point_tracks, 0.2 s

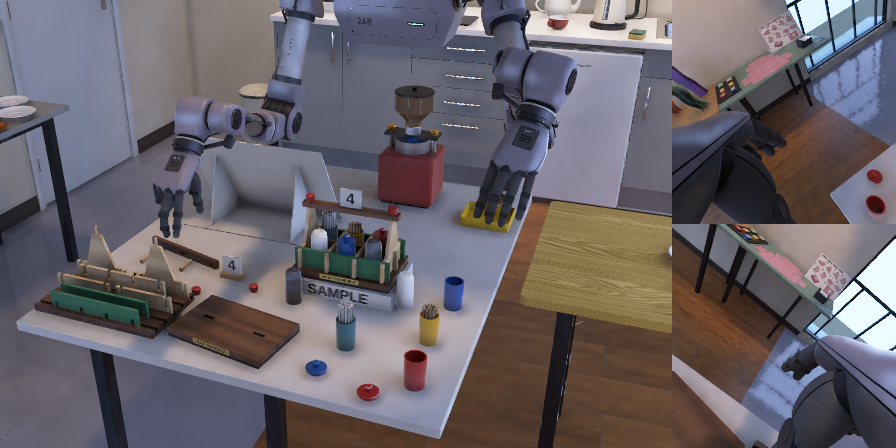R -314 -9 1562, 1 90 44, -34 42 -84, 96, tips 15 -12 123, 26 105 124, 5 106 125, -11 40 66, -27 38 60. L 272 -43 1274, -11 82 56, 48 -45 75, 96, tips 15 12 123, 26 -105 124, 5 -106 125, -16 -106 122, -40 -102 103. Base. Camera 966, -1 -90 -44
0: (179.2, 165.1, 1.509)
1: (198.5, 207.4, 1.611)
2: (170.4, 230.4, 1.513)
3: (0.015, -0.012, 0.123)
4: (0.026, 0.105, 0.124)
5: (0.005, 0.106, 0.125)
6: (-0.011, 0.040, 0.066)
7: (-0.027, 0.038, 0.060)
10: (511.9, 135.6, 1.207)
11: (505.4, 184.0, 1.318)
12: (483.4, 212.9, 1.230)
13: (0.015, 0.012, 0.123)
14: (0.026, -0.105, 0.124)
15: (0.005, -0.106, 0.125)
16: (-0.016, -0.106, 0.122)
17: (-0.040, -0.102, 0.103)
base: (0.000, 0.000, 0.000)

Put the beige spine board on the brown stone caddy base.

0: (174.0, 162.3, 1.516)
1: (193.6, 204.6, 1.618)
2: (165.3, 227.4, 1.520)
3: (0.015, -0.009, 0.124)
4: (0.025, 0.102, 0.125)
5: (0.005, 0.102, 0.125)
7: (-0.027, 0.038, 0.059)
